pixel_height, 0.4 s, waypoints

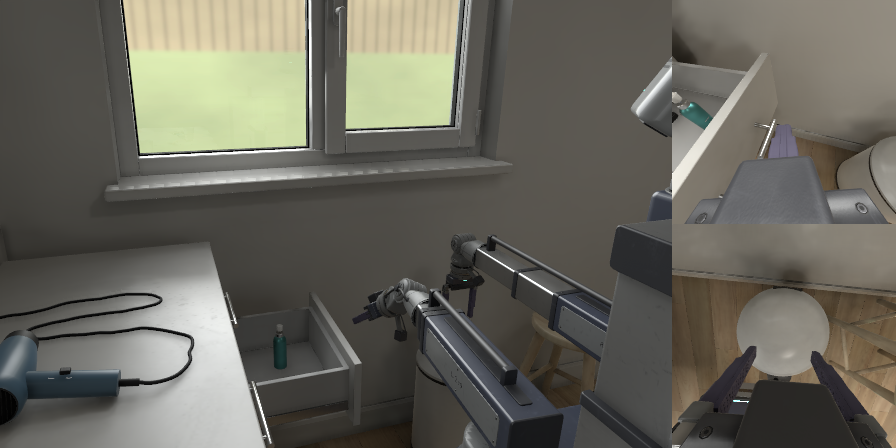R 386 770 1426, 0 100 0, 95 0 31, 80. L 66 681 1233, -48 63 61, 79 -1 62, 0. Camera 793, 0 32 95, 100 -1 0

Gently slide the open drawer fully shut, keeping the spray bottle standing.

R456314023 L360338062476461473500
